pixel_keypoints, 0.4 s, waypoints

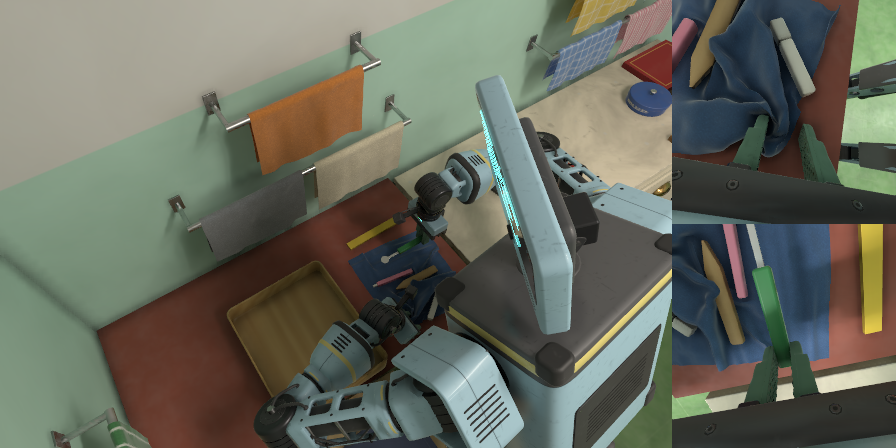R 243 36 1335, 3 56 83, -52 -70 49, 15. L 199 259 1266, 49 20 85, 54 69 -48, 35. Base. Camera 1220, -3 -55 -83

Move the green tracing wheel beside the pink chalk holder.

R591496510588537511582526508 L556642502580657502567633502 B500500500
